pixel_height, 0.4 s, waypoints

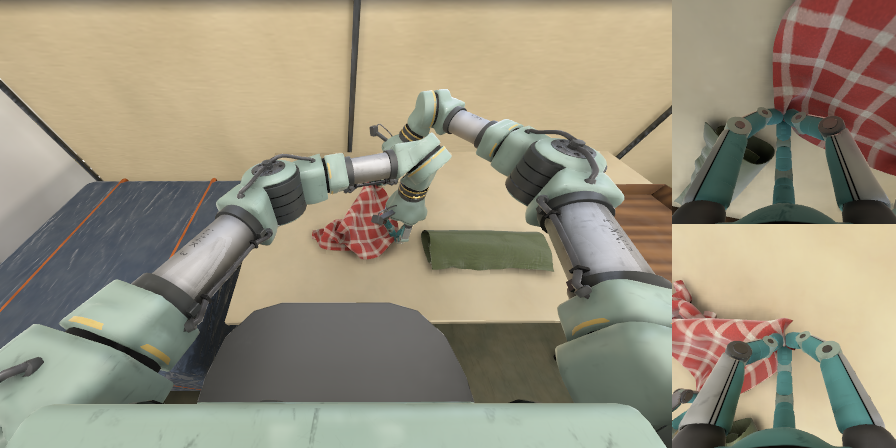R 126 447 553, -42 91 5, 78 33 52, 2, tips 0 -8 147, 8 5 147, -8 5 147. L 164 484 366, 0 100 0, -88 0 47, 2, tips 0 9 146, 8 -5 147, -7 -4 147. Base. Head 0 50. Camera 529, 0 77 64, 100 0 0

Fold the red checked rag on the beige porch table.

R376178082500500500498t500513493i484491490m515490490 L396232052500500500503t500486492i481511487m518511487 B500500500
